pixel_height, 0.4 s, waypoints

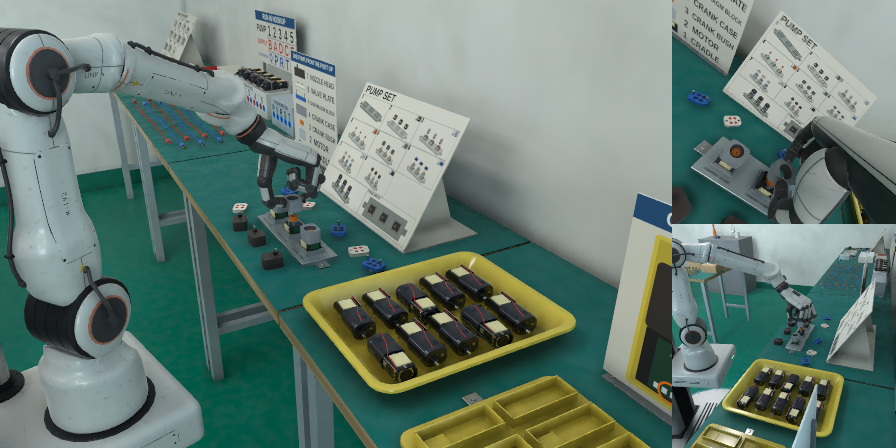R -101 509 1200, 4 100 -1, 90 -3 43, 13, tips 24 42 154, 25 89 156, 9 64 89, -15 61 80, -31 59 72. Base. Camera 585, -1 42 91, 100 2 0

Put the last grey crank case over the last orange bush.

R294210067500500500487t502510497i502489496m500499500r500500500l501500500 B500500500
